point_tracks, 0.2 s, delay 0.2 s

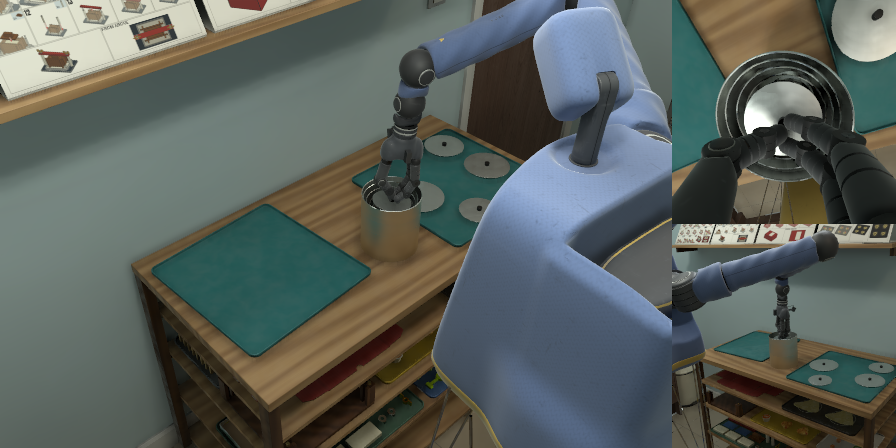R 156 -82 1793, -9 81 59, 96 -9 26, 0, tips 0 -7 176, 15 9 179, -15 4 177. Base. Camera 2081, -1 -78 -63
0: (400.2, 153.0, 1.723)
1: (390.2, 192.5, 1.790)
2: (397.2, 191.9, 1.796)
3: (0.000, -0.007, 0.176)
4: (0.015, 0.009, 0.179)
5: (-0.015, 0.004, 0.177)
base: (0.000, 0.000, 0.000)

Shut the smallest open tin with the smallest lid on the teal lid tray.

0: (400.4, 159.4, 1.735)
1: (390.3, 198.3, 1.803)
2: (397.3, 197.7, 1.808)
3: (0.000, 0.002, 0.171)
4: (0.015, -0.001, 0.174)
5: (-0.015, -0.001, 0.174)
